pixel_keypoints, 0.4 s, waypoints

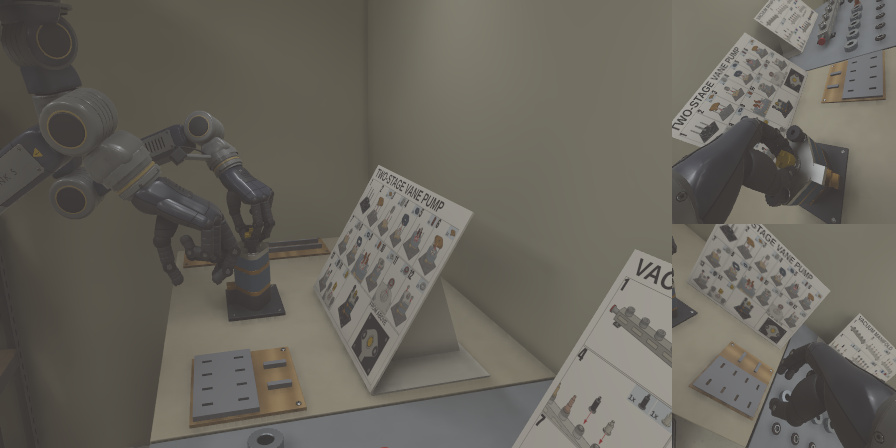R -185 66 726, 2 96 27, 97 -8 21, 36, tips 15 21 124, 23 72 125, 6 73 125, -10 40 66, -21 39 60. L -170 25 1084, 4 96 26, -84 -11 53, 13, tips 16 -34 123, 24 -62 125, 5 -62 124, -10 -43 55, -22 -42 51. Base. Camera 1308, -2 -96 -27

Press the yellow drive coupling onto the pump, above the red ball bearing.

R353441500338577500385569501t500500500i501500500m500500500r500500500l500500500 L410428500411515498419517503t500501499i500500500m500500499r500501501l501501501 B500500500
